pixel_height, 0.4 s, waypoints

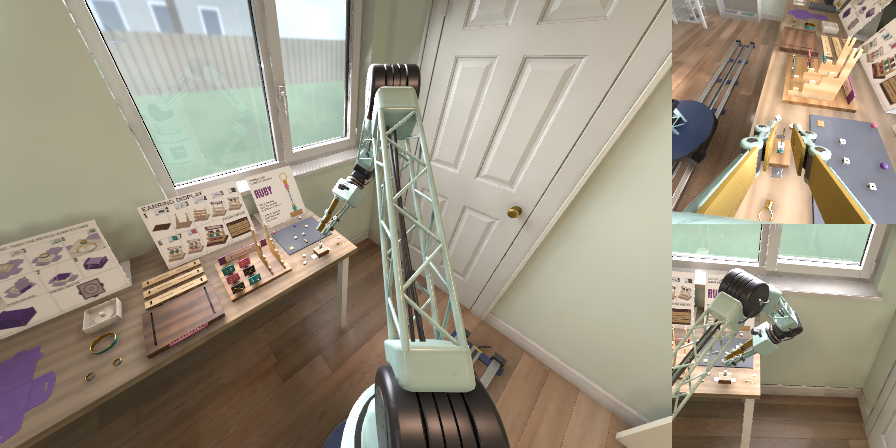R -57 646 821, -57 69 -45, -62 -1 78, 26. Base. Camera 790, 0 60 80, 100 0 0

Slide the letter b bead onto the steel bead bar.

R316230153514490494500 B500500500
